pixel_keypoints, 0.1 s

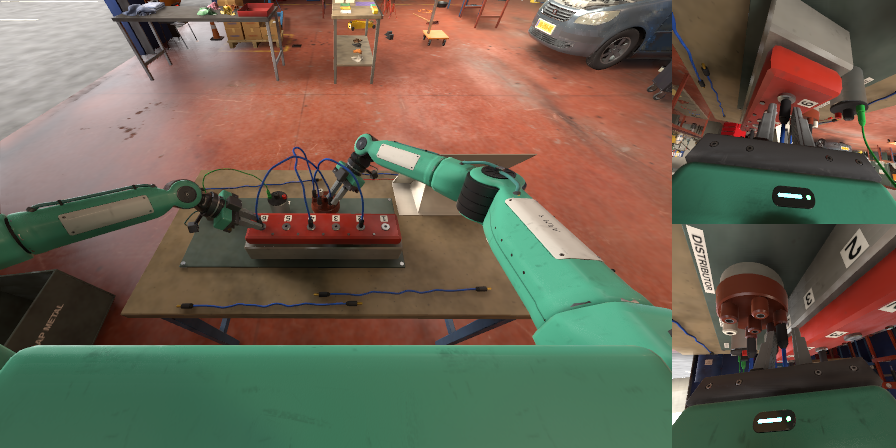R -12 -90 794, -56 72 41, 51 69 -52, 22. L -247 -6 698, 62 32 71, -27 -77 58, 22. Base. Head 0 53. Camera 710, 0 -60 -80

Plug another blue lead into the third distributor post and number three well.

R516419500493452503500466495 L381473497419486501420504493 B500500500
